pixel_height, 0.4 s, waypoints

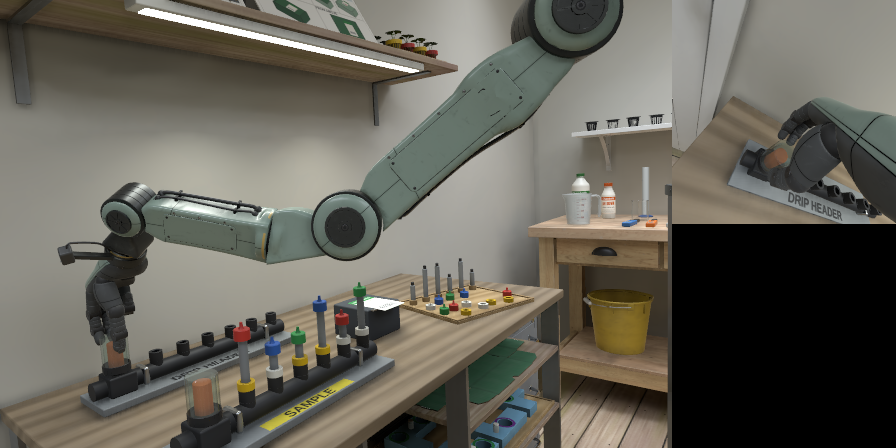R -418 260 844, 0 100 1, -65 0 76, 53, tips 19 20 148, 31 92 150, 8 92 150, -13 50 72. Base. Camera 378, -1 10 100, 100 6 0

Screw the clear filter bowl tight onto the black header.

R111337118499440500499t501500500i500500500m500500500r500499506 B500500500
